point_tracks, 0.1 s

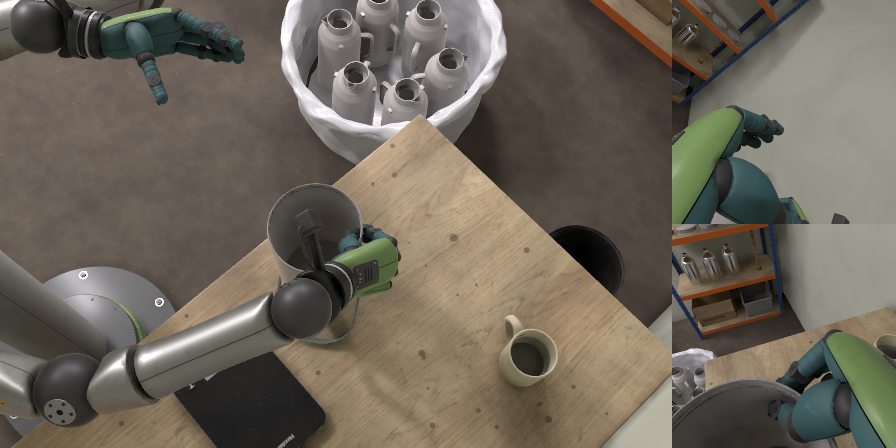R 39 14 1130, -11 -33 94, 99 -10 8, 0, tips 16 39 124, 21 50 126, 6 51 125, -12 48 122, -28 49 109. L -171 -192 967, 68 68 -27, -74 60 -32, 96, tips 15 12 123, 21 -106 124, 4 -106 125, -13 -107 122, -28 -104 102. Camera 2232, -1 -36 -93
0: (375.2, 263.8, 1.017)
1: (355.1, 233.6, 1.129)
2: (368.7, 232.2, 1.131)
3: (0.016, 0.039, 0.124)
4: (0.021, 0.050, 0.126)
5: (0.006, 0.051, 0.125)
6: (-0.012, 0.048, 0.122)
7: (-0.028, 0.049, 0.109)
10: (138.4, 9.7, 1.000)
11: (159.3, 94.1, 0.949)
12: (233.3, 44.1, 0.985)
13: (0.015, 0.012, 0.123)
14: (0.021, -0.106, 0.124)
15: (0.004, -0.106, 0.125)
16: (-0.013, -0.107, 0.122)
17: (-0.028, -0.104, 0.102)

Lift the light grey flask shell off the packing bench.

0: (375.2, 251.1, 1.027)
1: (347.0, 225.2, 1.137)
2: (360.5, 221.9, 1.140)
3: (0.022, 0.083, 0.095)
4: (0.018, 0.021, 0.110)
5: (0.005, 0.038, 0.117)
6: (-0.011, 0.042, 0.119)
10: (138.4, 9.6, 1.000)
11: (159.2, 93.9, 0.949)
12: (233.2, 43.9, 0.986)
